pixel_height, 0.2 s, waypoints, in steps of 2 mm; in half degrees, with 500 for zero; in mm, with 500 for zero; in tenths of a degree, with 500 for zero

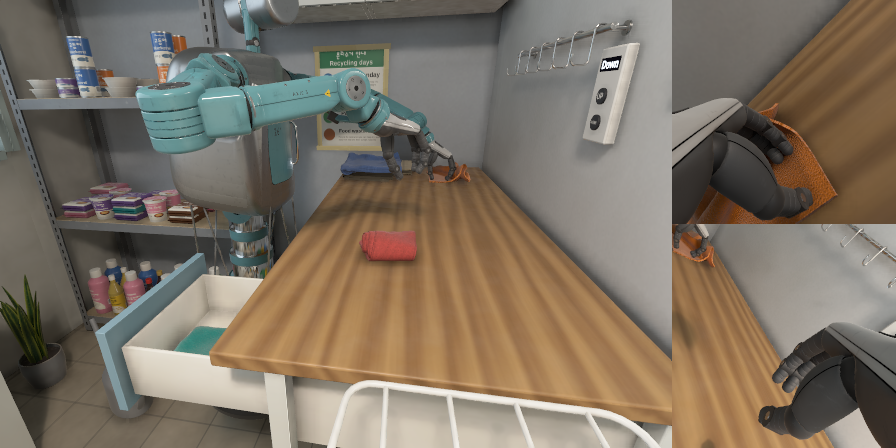R 151 156 729, 25 96 12, 88 -27 40, 28, tips 15 25 124, 21 68 126, 5 68 126. L 392 305 1294, 0 100 0, -98 0 20, 40, tips 15 -19 124, 21 -74 125, 4 -74 125. Base. Camera 1163, -1 36 93, 100 2 0

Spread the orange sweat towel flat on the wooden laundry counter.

R407169504500500500501t500501500i500499500m500500500 L439177427500500500499t500500500i500500500m500500501 B500500500
